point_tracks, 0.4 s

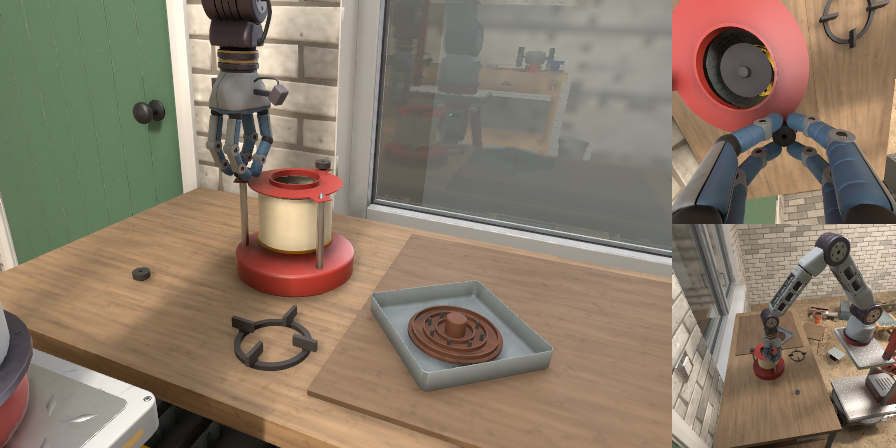R -151 -92 766, -4 92 39, -55 31 -78, 3, tips 19 -8 147, 18 11 147, -18 10 147, -18 -11 147. Camera 402, 4 -92 -39
0: (238.5, 89.5, 0.719)
1: (246.5, 164.6, 0.775)
2: (236.4, 167.7, 0.757)
3: (0.019, -0.008, 0.147)
4: (0.018, 0.011, 0.147)
5: (-0.018, 0.010, 0.147)
6: (-0.018, -0.011, 0.147)

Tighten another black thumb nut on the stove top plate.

0: (238.4, 89.5, 0.719)
1: (245.1, 164.7, 0.775)
2: (237.5, 167.6, 0.758)
3: (0.019, -0.002, 0.145)
4: (0.018, 0.005, 0.145)
5: (-0.018, 0.004, 0.145)
6: (-0.018, -0.004, 0.145)
